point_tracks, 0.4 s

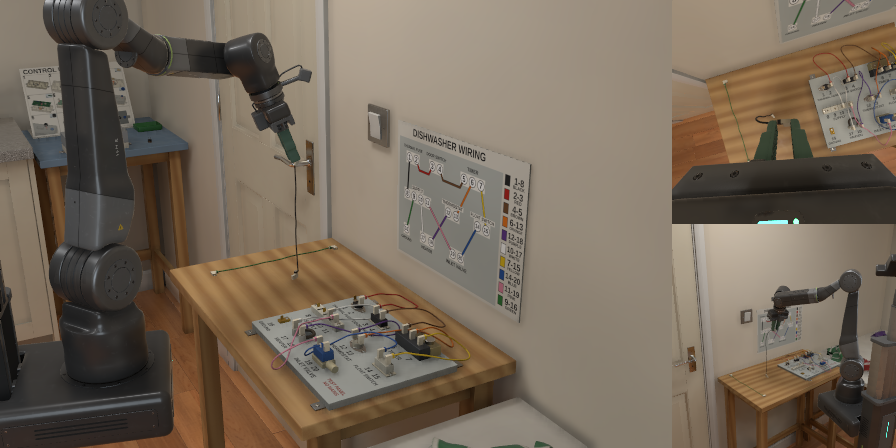R -91 -146 1621, 35 84 41, 28 32 -90, 17. Base. Camera 723, -1 -94 -34
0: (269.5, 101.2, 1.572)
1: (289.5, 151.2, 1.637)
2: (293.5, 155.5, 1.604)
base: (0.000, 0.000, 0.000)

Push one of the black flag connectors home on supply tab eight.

0: (263.4, 102.9, 1.566)
1: (292.8, 148.3, 1.630)
2: (295.7, 150.5, 1.612)
